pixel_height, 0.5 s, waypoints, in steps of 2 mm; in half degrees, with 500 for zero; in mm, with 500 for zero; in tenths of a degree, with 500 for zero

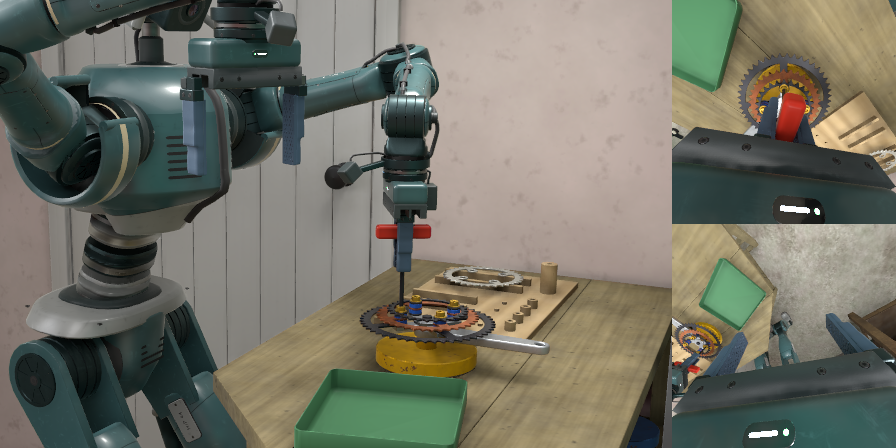R -91 133 997, 0 100 1, -74 0 -67, 110. L 101 330 1369, 0 100 0, -9 0 100, 18. Base. Camera 1339, 0 20 98, 100 -1 0

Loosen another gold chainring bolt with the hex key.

R245157603 L402262503500440500482 B500500500
